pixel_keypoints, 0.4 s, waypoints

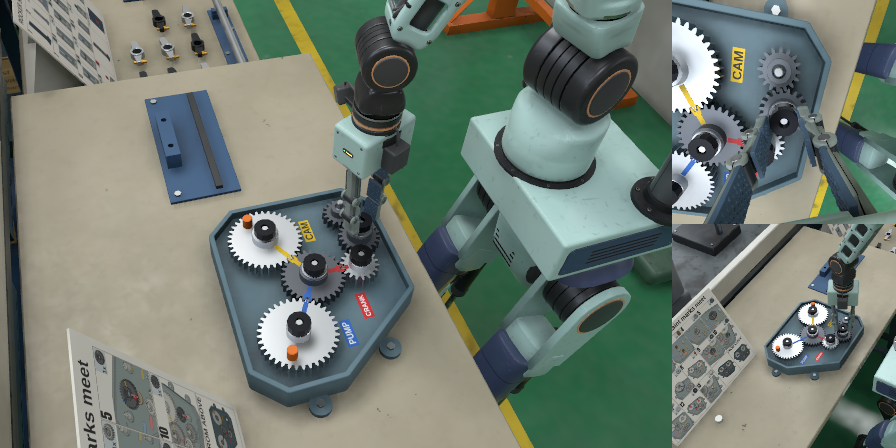R 39 -16 980, -7 65 76, 71 -50 49, 31. Base. Camera 828, 7 -65 -75

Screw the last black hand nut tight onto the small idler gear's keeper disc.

R534395500516493503534473497
